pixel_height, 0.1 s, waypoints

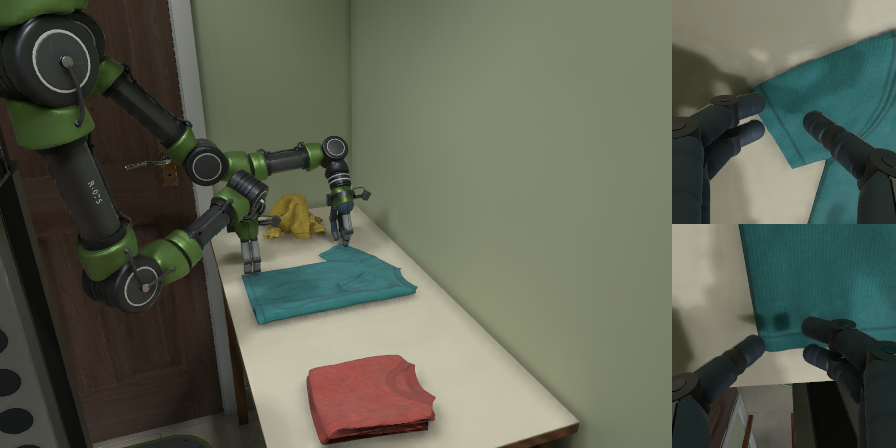R -227 609 1155, 0 100 1, 32 1 -95, 27, tips 0 -23 145, 12 21 146, -12 21 146. L 6 610 1314, 0 100 0, 32 0 -95, 28, tips 0 23 145, 12 -22 146, -12 -22 147. Base. Camera 649, -1 40 92, 100 2 0

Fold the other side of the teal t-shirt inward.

R249270025500500500501t500500500i500500500m500500500 L342241025499501501499t500500500i500500500m500500500 B501500500
